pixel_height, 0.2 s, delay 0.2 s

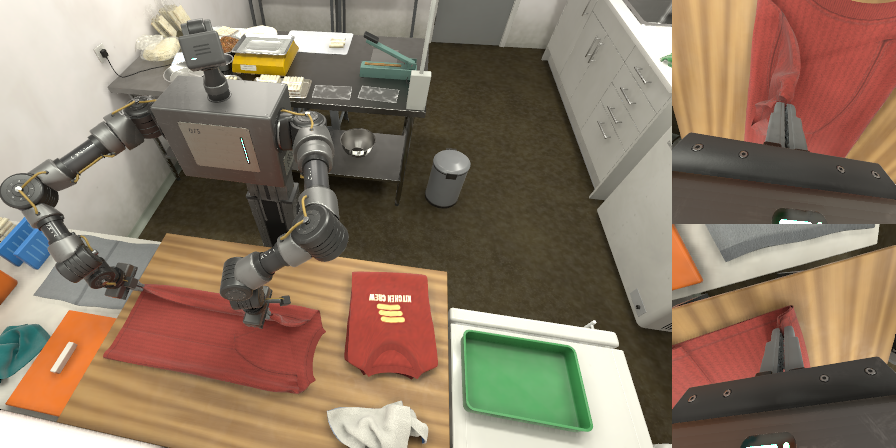R -732 1087 565, 5 96 26, 17 -27 95, 4. L -246 1006 422, 3 99 15, -18 16 -97, 2. Base. Camera 1143, -2 79 61, 100 3 0

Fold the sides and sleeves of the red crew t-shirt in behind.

R138291047508500499502 L263331105504500498498 B500500500
